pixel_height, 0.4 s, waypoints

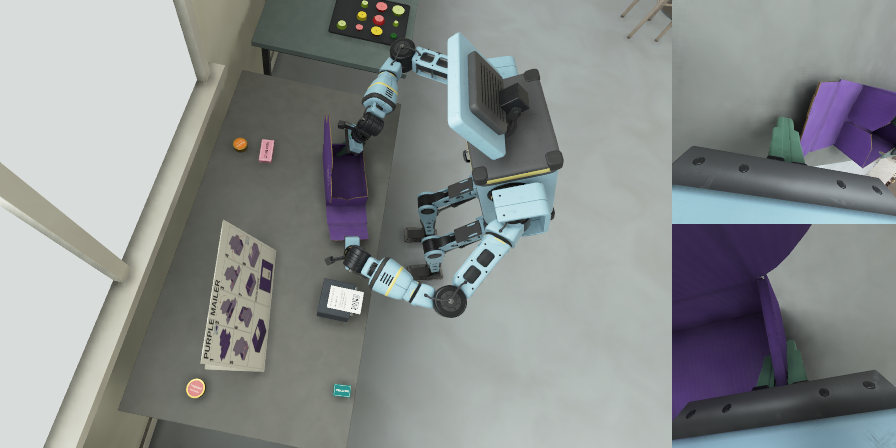R 148 1440 927, -48 88 -4, -7 1 100, 9. L 177 1440 517, -3 87 50, -5 -50 87, 0. Base. Camera 1464, 8 92 39, 100 -9 0

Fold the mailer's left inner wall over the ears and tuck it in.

R339151015500500503498 L345240030498499499501 B500500500
